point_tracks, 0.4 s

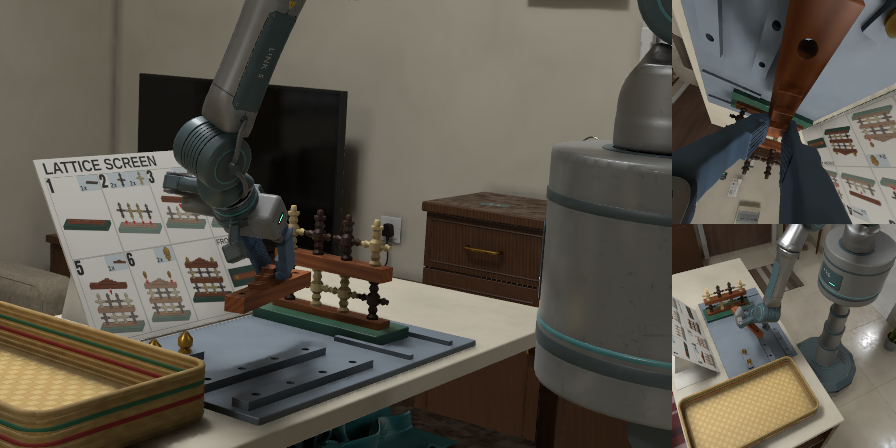R -99 60 1596, 23 61 76, -92 -13 38, 19. Base. Camera 1329, 5 -98 -17
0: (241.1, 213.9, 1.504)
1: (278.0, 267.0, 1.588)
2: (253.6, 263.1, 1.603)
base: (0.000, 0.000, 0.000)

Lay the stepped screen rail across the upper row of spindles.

0: (263.3, 169.8, 1.501)
1: (277.4, 222.4, 1.597)
2: (263.6, 221.2, 1.599)
